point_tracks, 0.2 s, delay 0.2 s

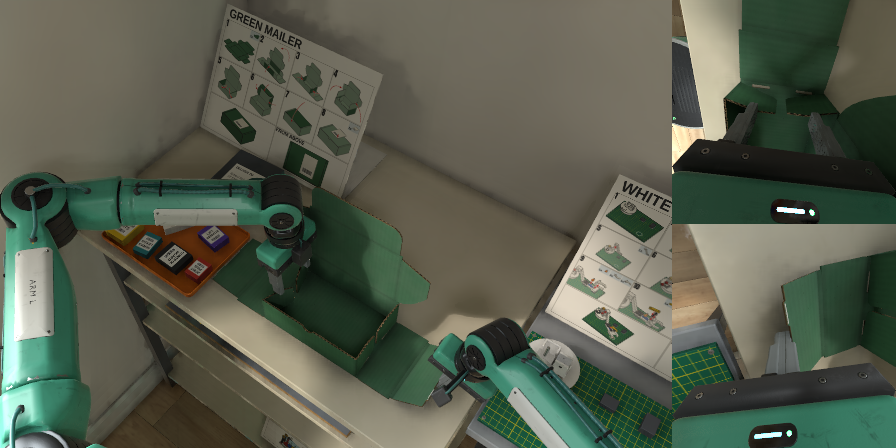R 191 279 1140, -23 46 85, -78 -62 12, 0. L -84 95 1224, 3 63 78, 61 -63 48, 67. Base. Camera 1896, 0 -62 -78
0: (471.2, 362.6, 1.037)
1: (447.8, 385.3, 1.138)
2: (438.7, 378.0, 1.141)
10: (284.8, 234.2, 1.131)
11: (305.1, 257.9, 1.245)
12: (275.7, 288.6, 1.203)
base: (0.000, 0.000, 0.000)

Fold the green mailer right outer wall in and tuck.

0: (456.2, 341.6, 1.025)
1: (428.5, 362.3, 1.128)
2: (419.8, 354.6, 1.129)
10: (285.4, 237.7, 1.140)
11: (305.0, 261.5, 1.255)
12: (275.5, 291.9, 1.212)
